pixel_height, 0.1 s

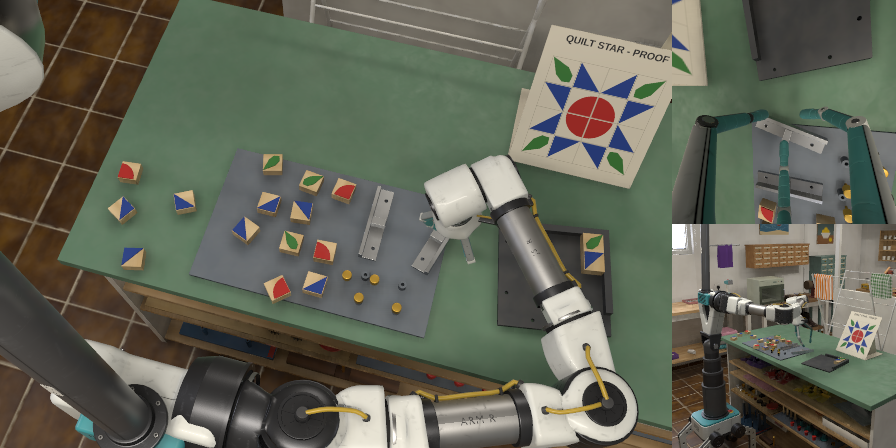R 241 1247 538, 21 96 21, -69 30 -67, 55, tips 0 -34 199, 29 17 199, -30 17 200. Base. Camera 1333, 0 91 41, 100 0 0

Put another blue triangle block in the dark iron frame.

R422225086497500504500t500500500i500500500m500500500
